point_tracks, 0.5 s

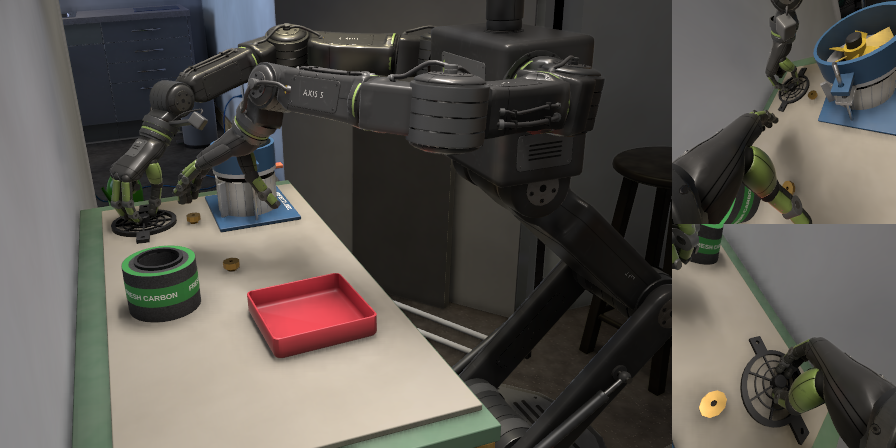R -360 -20 1288, 4 93 36, -67 29 -68, 21, tips 14 28 124, 24 64 125, 6 64 125, -11 43 56, -22 42 51. L -169 -33 1122, 5 92 38, 93 10 -36, 96, tips 16 30 112, 21 -122 114, 4 -123 115, -12 -123 111, -29 -118 91. Base. Camera 486, -4 -92 -38
0: (132.9, 149.9, 1.245)
1: (151.7, 209.2, 1.302)
2: (132.6, 215.4, 1.274)
3: (0.014, 0.028, 0.124)
4: (0.024, 0.064, 0.125)
5: (0.006, 0.064, 0.125)
6: (-0.011, 0.043, 0.056)
7: (-0.022, 0.042, 0.051)
10: (222.8, 130.6, 1.076)
11: (262.6, 205.9, 1.101)
12: (200.3, 199.3, 1.143)
13: (0.016, 0.030, 0.112)
14: (0.021, -0.122, 0.114)
15: (0.004, -0.123, 0.115)
16: (-0.012, -0.123, 0.111)
17: (-0.029, -0.118, 0.091)
base: (0.000, 0.000, 0.000)

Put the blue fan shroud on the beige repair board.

0: (140.9, 128.3, 1.266)
1: (160.9, 186.5, 1.330)
2: (139.0, 194.6, 1.288)
3: (0.015, 0.022, 0.124)
4: (0.024, 0.072, 0.125)
5: (0.007, 0.072, 0.125)
6: (-0.010, 0.042, 0.064)
7: (-0.021, 0.039, 0.058)
10: (228.6, 81.0, 1.158)
11: (267.4, 150.7, 1.190)
12: (205.2, 149.2, 1.218)
13: (0.016, 0.023, 0.116)
14: (0.021, -0.117, 0.116)
15: (0.004, -0.119, 0.116)
16: (-0.012, -0.122, 0.111)
